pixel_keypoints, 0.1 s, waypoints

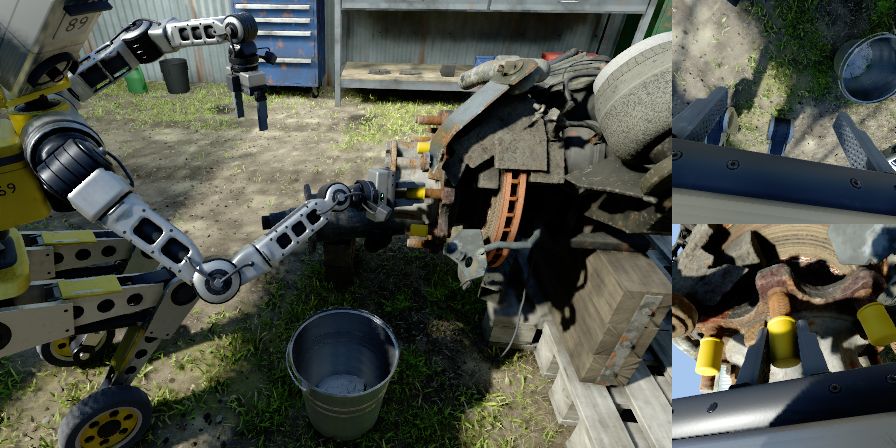R 189 -72 942, 93 -8 36, -3 96 27, 26. L -214 -266 1034, 0 83 56, 62 44 -65, 110. Camera 1096, 0 -83 -56

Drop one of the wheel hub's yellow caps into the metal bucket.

R521455504567444508567456501 L409268500
